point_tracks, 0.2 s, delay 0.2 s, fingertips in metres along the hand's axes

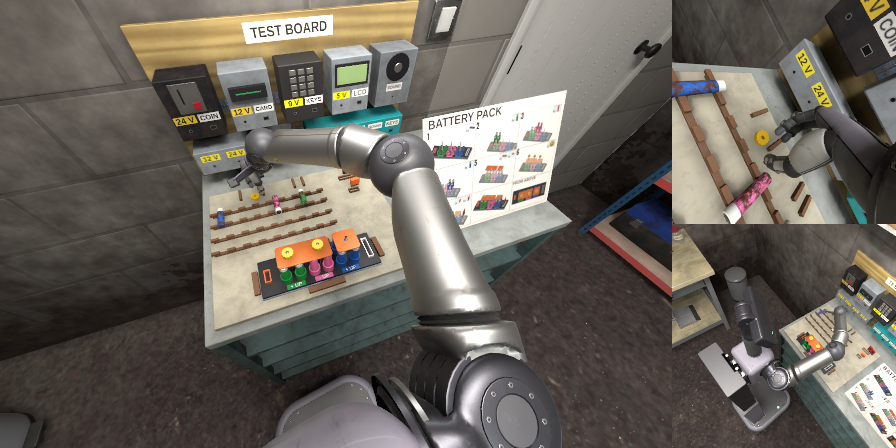R -220 -102 677, 1 62 79, -64 -60 48, 28, tips 12 19 104, 20 59 105, 5 59 105, -9 34 55. Base. Head -25 52. Camera 1385, 0 -61 -79
0: (242.7, 149.3, 0.583)
1: (260.2, 190.9, 0.666)
2: (251.8, 181.7, 0.689)
3 thumb: (0.012, 0.019, 0.104)
4 index: (0.020, 0.059, 0.105)
5 middle: (0.005, 0.059, 0.105)
6 ring: (-0.009, 0.034, 0.055)
base: (0.000, 0.000, 0.000)
head: (-0.438, 0.908)

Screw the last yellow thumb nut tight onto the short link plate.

0: (237.8, 150.0, 0.598)
1: (256.3, 189.8, 0.683)
2: (245.9, 182.2, 0.702)
4 index: (0.020, 0.060, 0.105)
